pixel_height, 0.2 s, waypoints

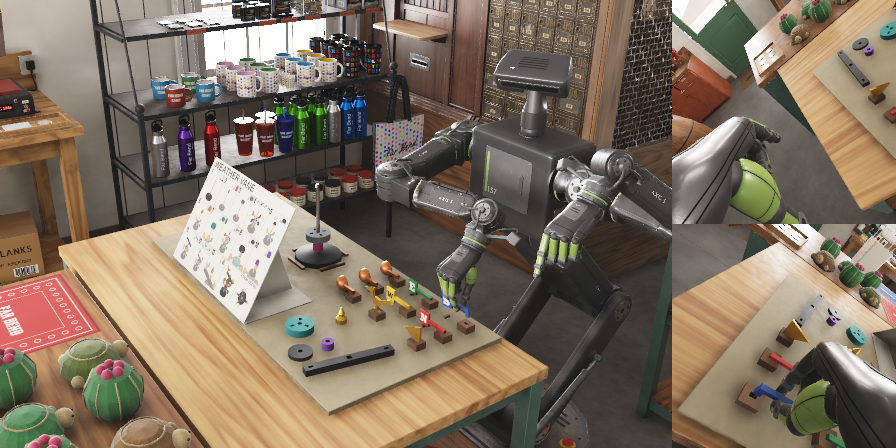R 289 941 1558, 6 99 -9, -83 0 -56, 0, tips 15 38 124, 16 56 125, 7 44 66, -9 40 58, -21 40 53. L 446 736 1374, 0 100 0, 83 0 56, 72, tips 15 12 123, 15 -106 124, 6 -43 74, -10 -40 66, -22 -39 60. Base. Camera 1008, 0 42 91, 100 0 0

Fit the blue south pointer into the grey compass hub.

R452299079500495500501t501510497i502489496m500500497r499501499l500501498 L557264272500500500499t500500500i500500500m500500501r500500500l500500500 B500500500
